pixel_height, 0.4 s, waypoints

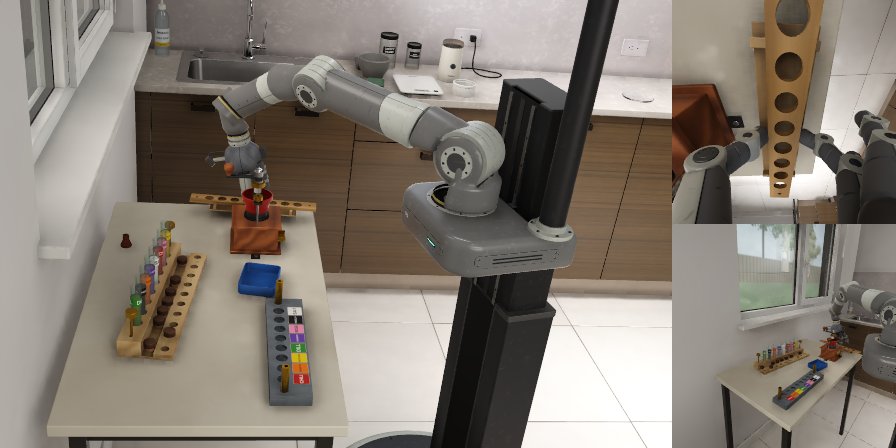R -144 1008 2082, 24 97 2, -1 -2 100, 35, tips 0 -31 175, 30 98 175, 0 28 178, -30 98 175. Base. Camera 1059, 4 45 89, 100 -9 0

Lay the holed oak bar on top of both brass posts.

R254165148500500500485t500519494i500497501m500472489r500496501 B500500500
